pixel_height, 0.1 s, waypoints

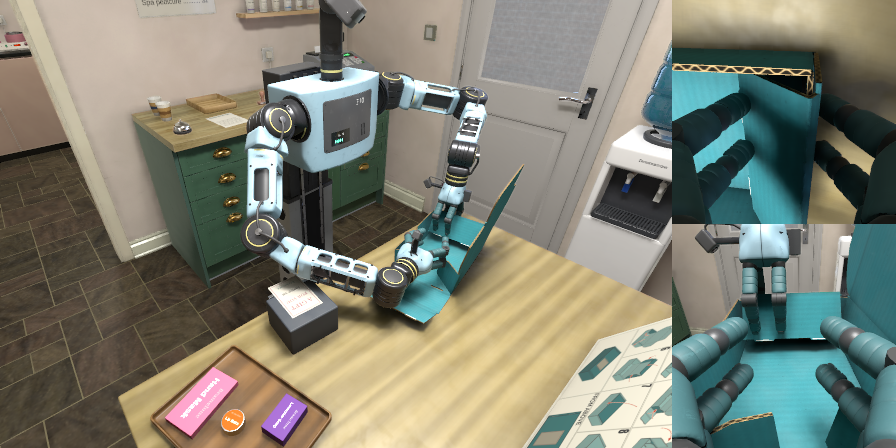R 242 568 774, 59 4 80, 80 2 -59, 46, tips 18 -31 131, 19 31 131, -19 31 131, -19 -30 132. L 323 617 924, -8 99 -11, 59 14 79, 40, tips 19 27 130, 19 -29 130, -19 -29 131, -19 27 130. Base. Camera 663, -1 55 83, 100 1 0

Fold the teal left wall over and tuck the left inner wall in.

R430243087501500498476t500512497i500483496m500484497r500517495 L445225045501500499498t500499499i500501500m500501500r500498499 B500501500
